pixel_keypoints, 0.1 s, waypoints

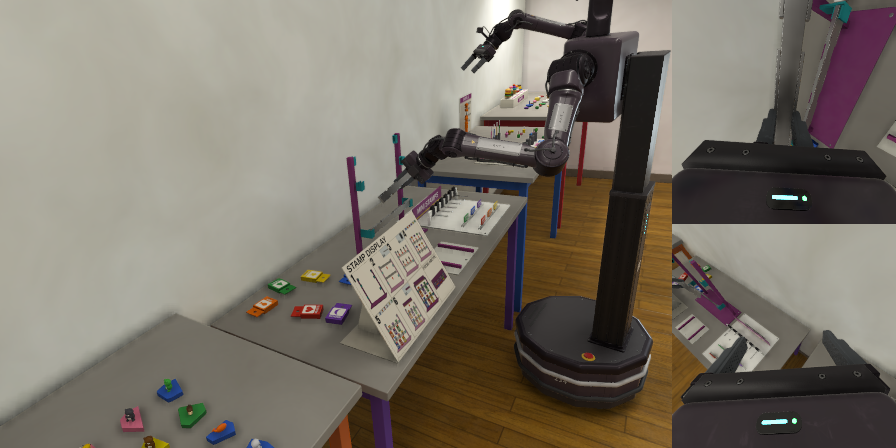R 619 -723 2078, -66 71 23, -13 -41 90, 110. L 236 -151 1648, -56 52 65, 67 75 -3, 21. Base. Camera 800, -11 -91 -39

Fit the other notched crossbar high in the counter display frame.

R650236500637269500626265500 L584403497561433498558425497 B500500500
